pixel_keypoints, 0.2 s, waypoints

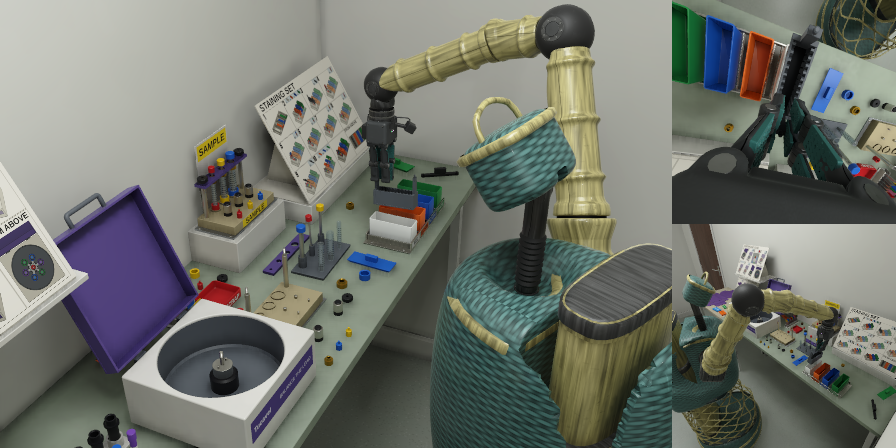R 118 -128 2026, 3 92 40, -44 37 -82, 11. Base. Camera 1922, -2 -86 -52

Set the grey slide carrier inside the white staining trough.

R543371504545435502542440505 B500500500
